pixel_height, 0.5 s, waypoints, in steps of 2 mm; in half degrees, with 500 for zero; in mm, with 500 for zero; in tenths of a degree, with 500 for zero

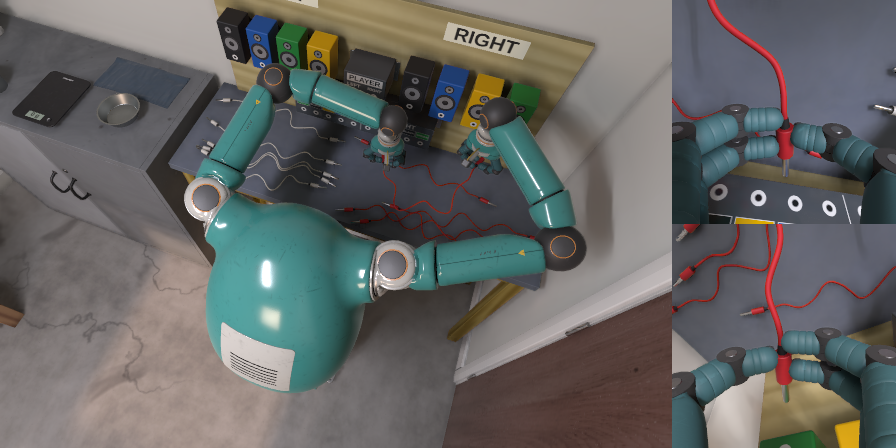R 377 897 641, 13 98 15, -73 0 68, 4, tips 0 -13 129, 12 6 131, -12 11 131. L 149 1009 733, 2 98 19, -99 0 13, 5, tips 0 13 129, 12 -9 130, -12 -10 130. Base. Camera 1978, 1 89 46, 100 -1 0

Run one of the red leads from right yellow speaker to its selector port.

R466147552499454500496t500510494i500491494m500490495 L385155483500529500495t500491494i500506497m500509495 B500500500
